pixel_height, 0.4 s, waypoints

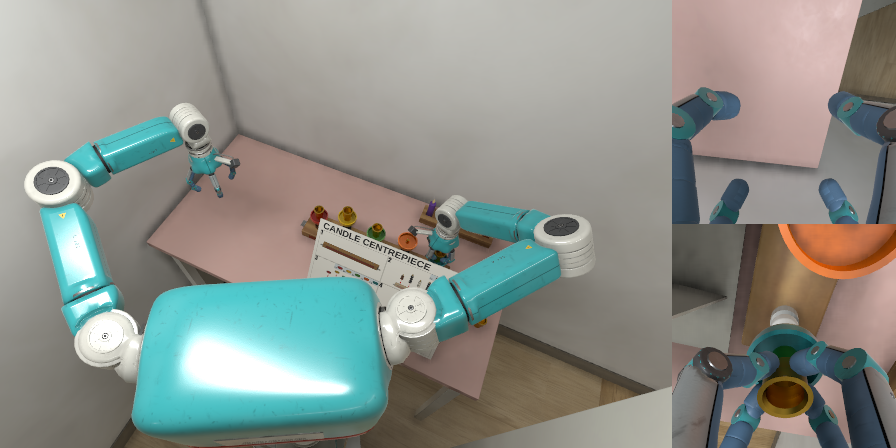R 300 1032 558, 3 100 -1, 83 -2 56, 21, tips 0 -14 121, 15 0 121, 0 21 122, -20 0 122. L -330 842 679, 0 100 1, 45 1 -89, 78, tips 0 45 123, 45 0 123, 0 -45 123, -45 0 123. Base. Camera 1177, 0 84 54, 100 0 0

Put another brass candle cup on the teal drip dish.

R438253149499500500485t500525482i467500474m500462472r537500472 L214180334500500500501t500500500i500500500m500499500r500500500 B500500500
